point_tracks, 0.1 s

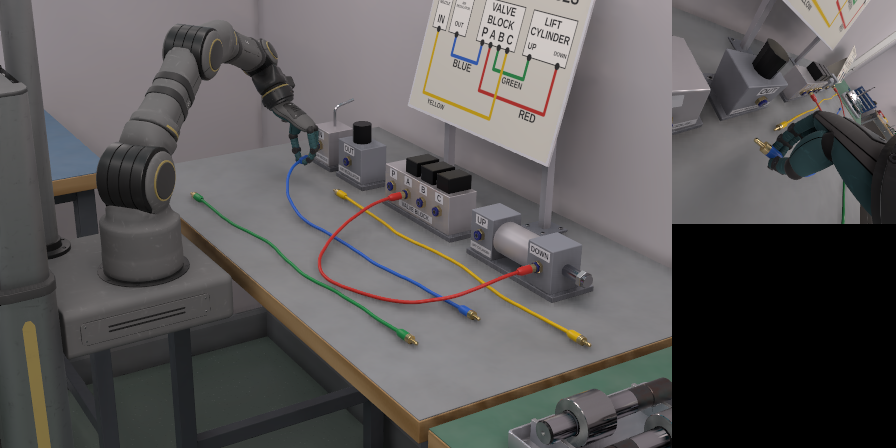R -65 -132 2149, 0 92 38, 76 25 -61, 7, tips 12 28 105, 20 48 105, 8 48 105. Base. Camera 1617, -1 -92 -38
0: (301.4, 98.8, 2.103)
1: (297.4, 155.5, 2.157)
2: (307.5, 158.3, 2.141)
3: (0.012, 0.028, 0.105)
4: (0.020, 0.048, 0.105)
5: (0.008, 0.048, 0.105)
base: (0.000, 0.000, 0.000)

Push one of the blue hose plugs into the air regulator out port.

0: (300.8, 98.6, 2.104)
1: (298.2, 155.7, 2.156)
2: (305.6, 157.8, 2.144)
3: (0.016, 0.052, 0.095)
4: (0.018, 0.039, 0.102)
5: (0.005, 0.034, 0.098)
base: (0.001, 0.048, -0.003)
